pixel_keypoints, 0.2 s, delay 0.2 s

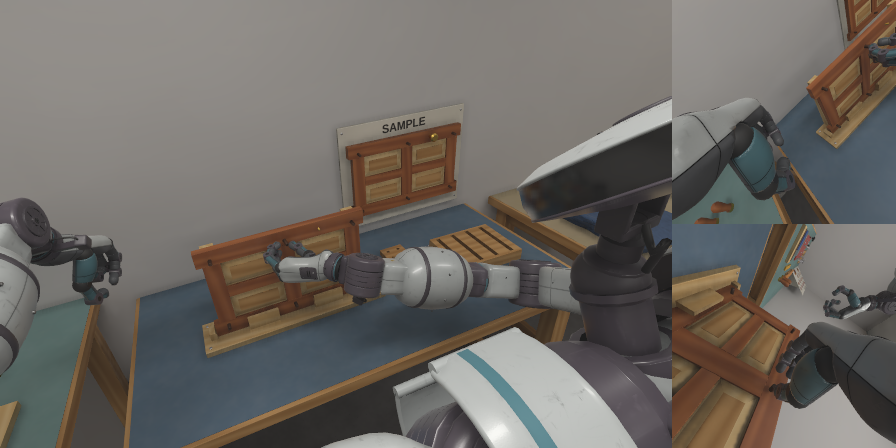R -129 64 989, -38 -43 82, -92 26 -30, 19, tips 21 39 153, 34 78 155, 9 78 155. L -471 138 794, 8 86 50, 8 50 -86, 12, tips 24 -36 133, 26 -81 135, 9 -55 93. Base. Camera 1610, -9 -86 -50

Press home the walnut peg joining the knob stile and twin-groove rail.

R459575500454533501436541499t500500500i500500500m500500500 L250527501270604504276593497t500500500i499500500m500500500
